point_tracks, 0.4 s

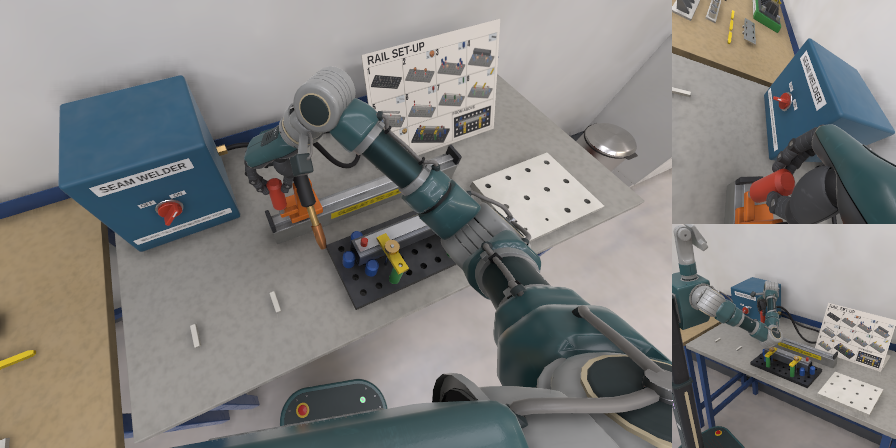R -120 -74 601, 1 51 86, -99 -10 6, 22, tips 16 28 124, 24 63 126, 7 66 126, -10 43 56, -22 42 51. Base. Head -9 59. Camera 701, 0 -51 -86
0: (260.5, 139.7, 0.498)
1: (284.2, 186.1, 0.600)
2: (263.3, 184.3, 0.602)
3: (0.016, 0.028, 0.124)
4: (0.024, 0.063, 0.126)
5: (0.007, 0.066, 0.126)
6: (-0.010, 0.043, 0.056)
7: (-0.022, 0.042, 0.051)
base: (0.000, 0.000, 0.000)
head: (-0.150, 1.035)

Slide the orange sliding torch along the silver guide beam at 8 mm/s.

0: (274.6, 134.7, 0.502)
1: (292.5, 181.2, 0.605)
2: (279.0, 180.0, 0.607)
3: (0.016, 0.047, 0.119)
4: (0.022, 0.052, 0.122)
5: (0.006, 0.052, 0.121)
7: (-0.021, 0.041, 0.051)
